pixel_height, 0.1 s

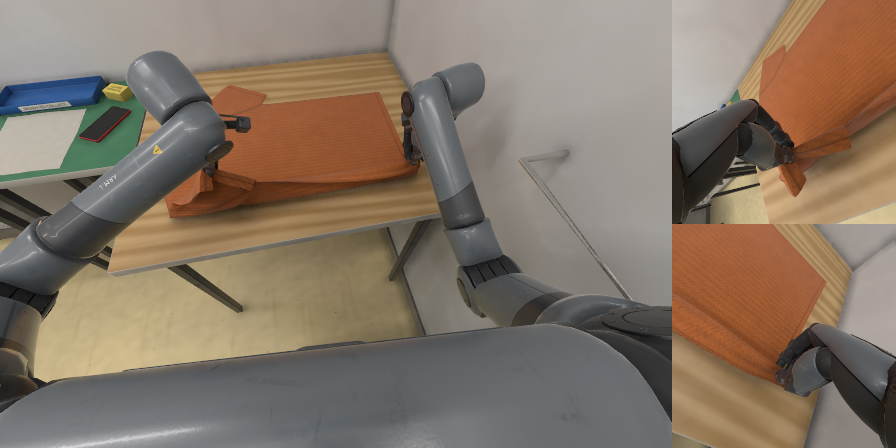R 200 496 479, 9 95 -29, -16 30 94, 0, tips 18 43 121, 25 59 125, 6 60 125, -13 53 121. L -264 411 380, -20 96 -21, 25 -16 -96, 0, tips 16 -37 124, 24 -52 125, 6 -52 124, -13 -48 121. Base. Camera 564, 0 86 50, 100 0 0

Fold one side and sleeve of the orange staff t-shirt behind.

R412157071496500501500t503524488i498481492m500490495r500501500 L209158157495506501500t505463482i498523489m500510495r500500500 B500500500
